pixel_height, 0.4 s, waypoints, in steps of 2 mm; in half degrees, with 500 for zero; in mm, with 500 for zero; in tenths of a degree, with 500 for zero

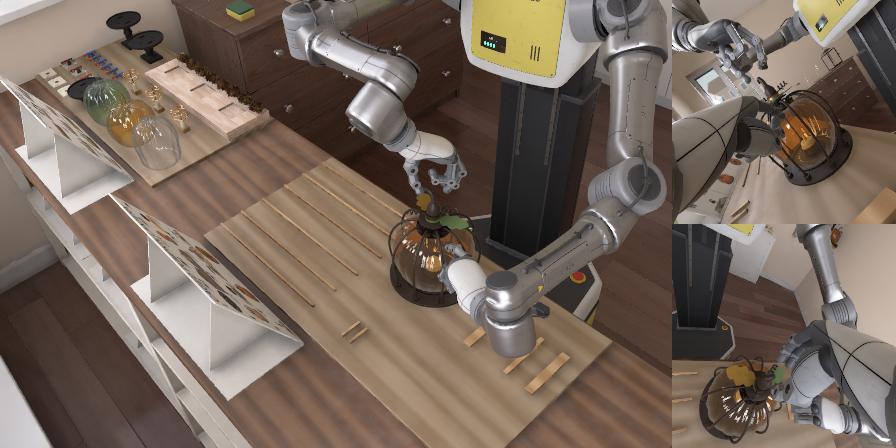R 103 853 984, 0 100 -1, 99 0 13, 36, tips 14 25 134, 26 77 135, 7 77 135, -11 44 71. L 135 1014 873, -22 81 55, 31 59 -75, 0, tips 27 -85 102, 31 -119 131, 5 -44 71, -11 -41 63. Base. Camera 1903, -7 69 72, 99 10 0

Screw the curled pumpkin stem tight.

R433185524501402500501t500500500m499500500r500500500 L454282442498499500500t500500501i498515505m500500499r500500500 B500500500
